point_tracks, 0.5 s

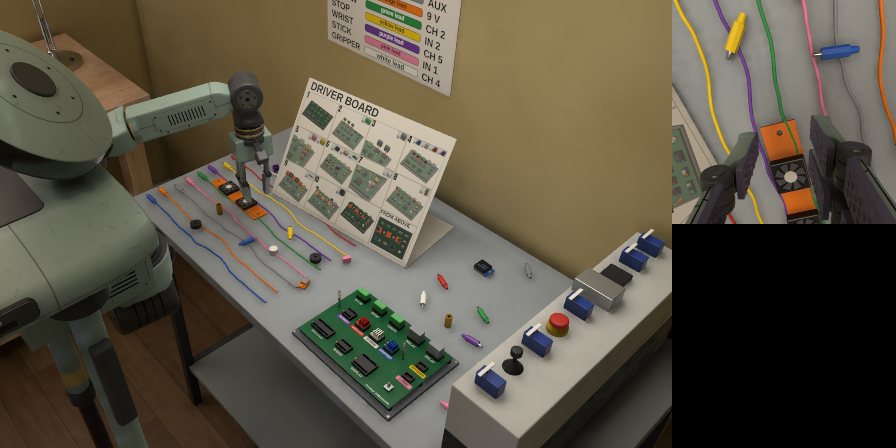R -185 -82 1516, 1 78 63, -91 28 -32, 37. Base. Camera 995, 0 -77 -63
0: (250.0, 142.7, 1.441)
1: (266.4, 184.2, 1.525)
2: (243.2, 190.5, 1.507)
base: (0.000, 0.000, 0.000)

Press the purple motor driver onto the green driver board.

0: (248.2, 114.4, 1.549)
1: (263.5, 154.8, 1.632)
2: (241.3, 159.3, 1.617)
